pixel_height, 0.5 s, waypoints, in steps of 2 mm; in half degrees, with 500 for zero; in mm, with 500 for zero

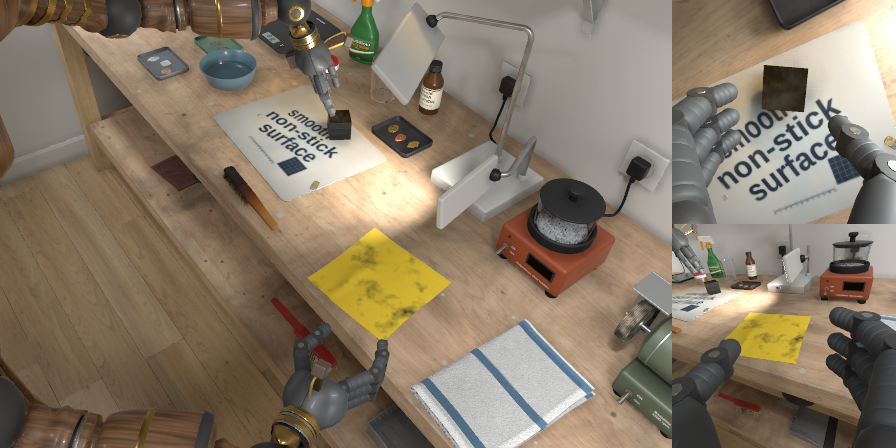R 55 804 531, 47 9 88, 88 0 -47, 75, tips 0 -47 145, 23 46 147, 0 46 147, -23 46 147. L 17 829 1214, 34 94 4, 11 0 -99, 77, tips 0 48 145, 23 -46 147, 0 -46 147, -23 -46 147. Camera 1820, 3 72 70, 100 -4 0

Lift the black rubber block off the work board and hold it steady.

R349344508500500500501t500500500i500501500m500501500r500501500 L335112471500500500485t500494500i500506500m500506500r500506500
